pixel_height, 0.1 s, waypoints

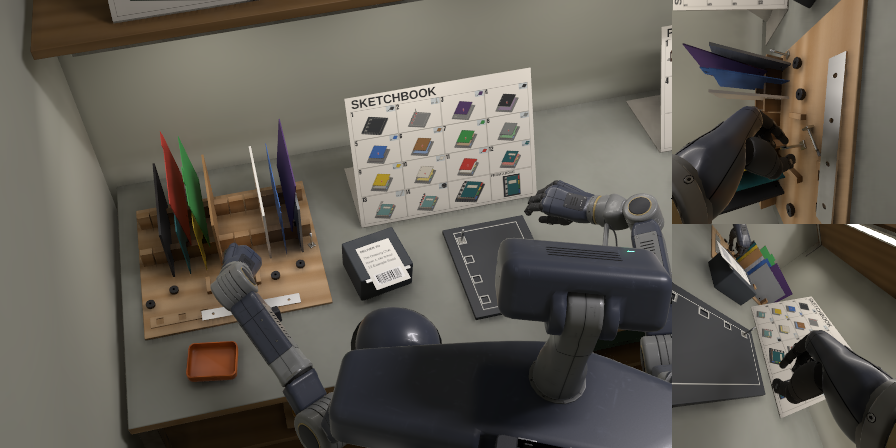R 377 1325 1096, -31 83 47, -86 -46 24, 9, tips 15 30 124, 15 64 126, 6 44 74, -10 40 66, -21 39 60. L -276 1382 991, -51 82 27, -47 0 -88, 8, tips 15 -30 124, 15 -63 125, 7 -43 74, -10 -40 66, -22 -39 59. Base. Camera 1422, -3 77 63, 100 4 0

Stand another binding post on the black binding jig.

R536214097t500500500i500500500m500500499r500500499l500500500 L235279041500500500501t500500500i500500500m500500500r500500500l500500499 B500500500
